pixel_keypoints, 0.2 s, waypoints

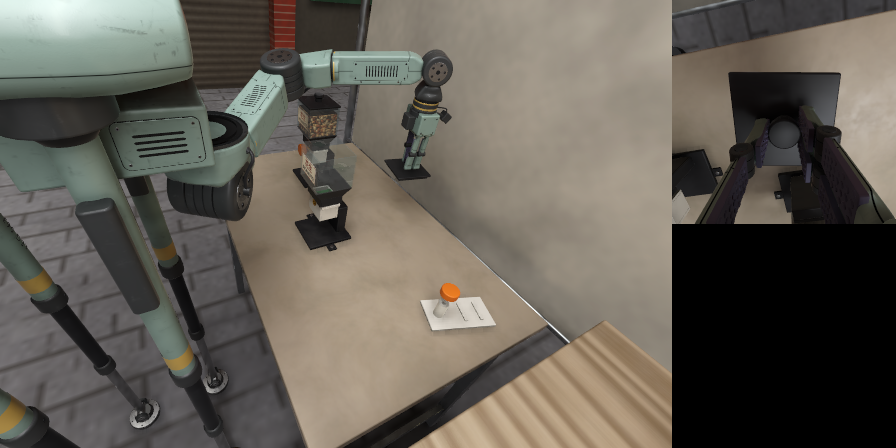R 212 -185 891, -9 74 66, 27 66 -70, 27. Base. Camera 608, 10 -75 -65

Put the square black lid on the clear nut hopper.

R587314451571375453579384459 B500500500
